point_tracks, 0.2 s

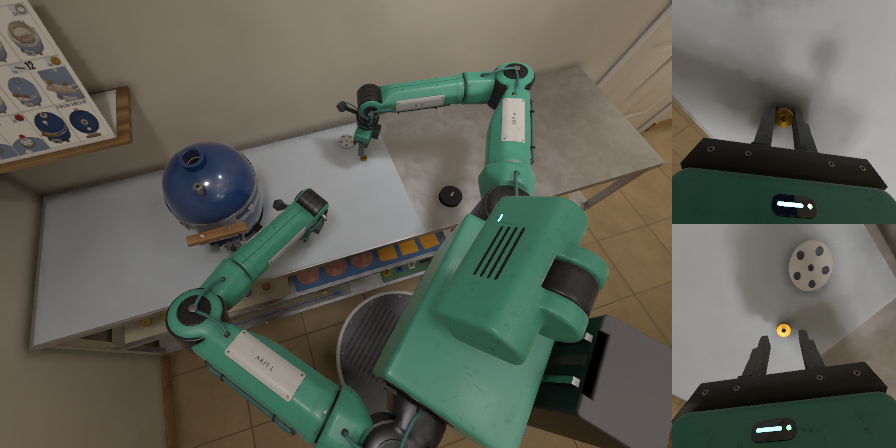R 95 -262 1080, 0 41 91, 35 -85 39, 40. L -96 25 1006, -15 34 93, 45 -81 37, 24. Base. Camera 940, -1 -41 -91
0: (365.8, 122.1, 0.970)
1: (359.9, 153.5, 1.068)
2: (365.4, 140.1, 1.091)
10: (307.7, 217.3, 0.894)
11: (308.4, 225.2, 1.014)
12: (301.7, 236.5, 0.997)
base: (0.000, 0.000, 0.000)

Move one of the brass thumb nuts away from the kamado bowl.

0: (365.8, 122.2, 0.971)
1: (360.0, 153.5, 1.068)
2: (365.4, 140.2, 1.092)
10: (307.9, 217.8, 0.896)
11: (306.9, 228.7, 1.011)
12: (303.9, 233.8, 1.003)
